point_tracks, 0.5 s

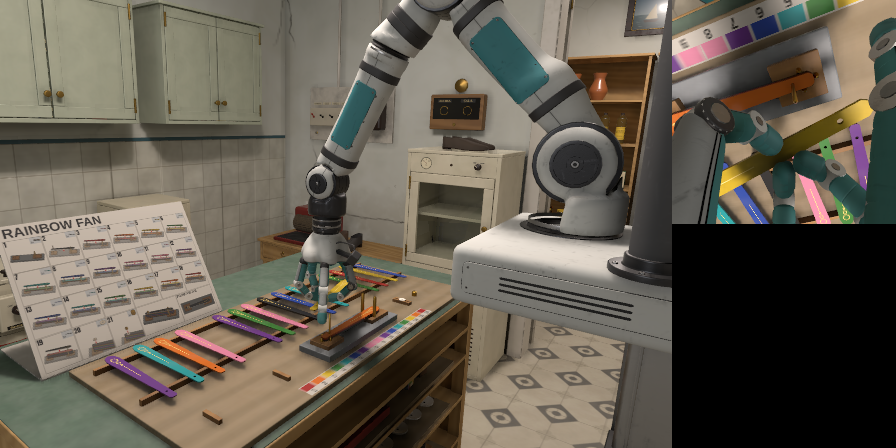R -24 161 1001, -3 98 21, -94 -10 32, 14, tips 0 -16 132, 95 -31 143, 9 12 132, -9 12 132, -98 -32 140. Base. Camera 480, 2 -98 -21
0: (325.2, 244.2, 0.976)
1: (331.5, 300.2, 0.996)
2: (316.3, 297.8, 1.007)
3: (0.000, -0.016, 0.132)
4: (0.095, -0.031, 0.143)
5: (0.009, 0.012, 0.132)
6: (-0.009, 0.012, 0.132)
7: (-0.098, -0.032, 0.140)
base: (0.000, 0.000, 0.000)

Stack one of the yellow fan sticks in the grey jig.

0: (343.3, 244.1, 0.982)
1: (345.8, 299.7, 1.002)
2: (338.0, 297.5, 1.013)
3: (0.000, -0.013, 0.130)
5: (0.009, 0.009, 0.131)
6: (-0.009, 0.009, 0.131)
7: (-0.093, -0.031, 0.143)
